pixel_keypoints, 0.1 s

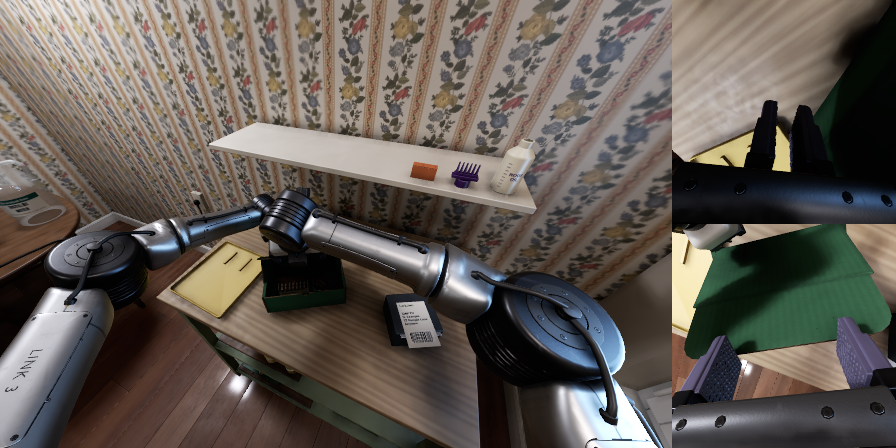R -81 64 508, -6 40 92, 99 -8 9, 88. L -174 62 745, 6 56 83, 37 76 -54, 16. Base. Camera 633, 0 -76 -65

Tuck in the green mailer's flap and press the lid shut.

R458512501440543501487537501 L449496517457535508455522511 B500500500
